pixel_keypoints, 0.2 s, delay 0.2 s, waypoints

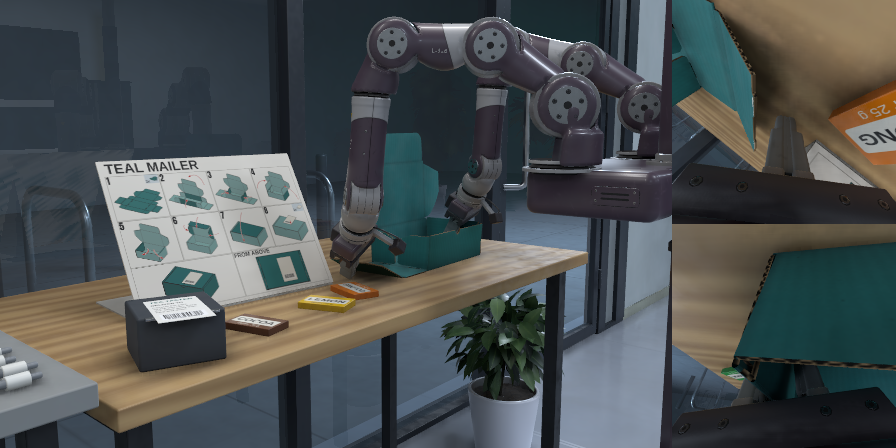R 294 34 1708, -26 76 59, -62 34 -71, 24. L 24 97 1388, -12 66 74, -56 57 -60, 0. Base. Camera 1102, -1 -99 -14

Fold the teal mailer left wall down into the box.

R630467500616517499609525503 L526488521514551518521539522 B500500500
